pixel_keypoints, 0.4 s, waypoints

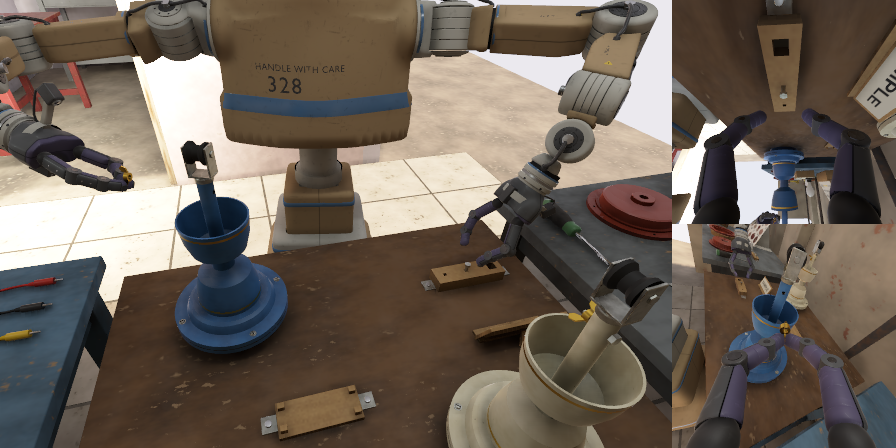R -304 -58 533, 90 43 -1, -16 32 -93, 0, tips 0 -6 146, 0 7 147. L 259 47 706, -50 76 43, 24 59 -77, 41, tips 0 29 146, 0 -28 146. Base. Camera 1263, 1 -79 -61

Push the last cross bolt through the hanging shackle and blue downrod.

R210382500t500510495i500485493 L678474517641560521627534510t500496500i500504500 B500500500
